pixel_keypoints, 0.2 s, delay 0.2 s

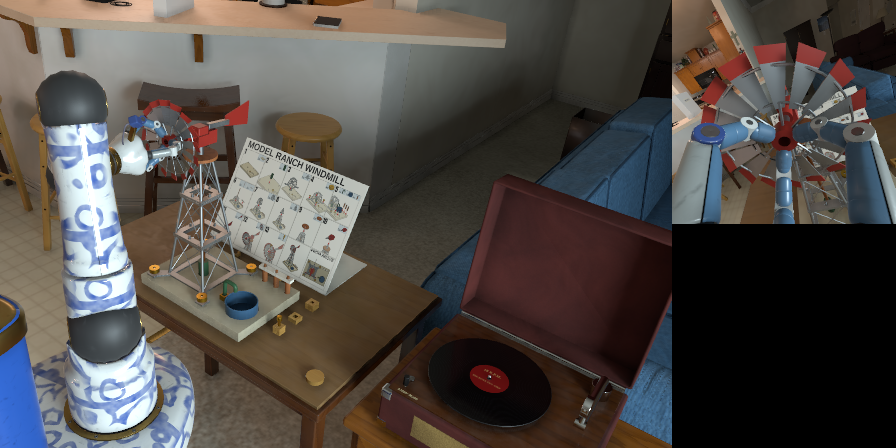R -361 -180 1389, 56 -35 75, 42 90 11, 22, tips 0 -19 132, 17 9 132, -16 9 132. Base. Camera 1009, 8 -86 -51

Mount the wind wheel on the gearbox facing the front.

R292395504333365504339382503t500506496i490495494m510495493 B500500500
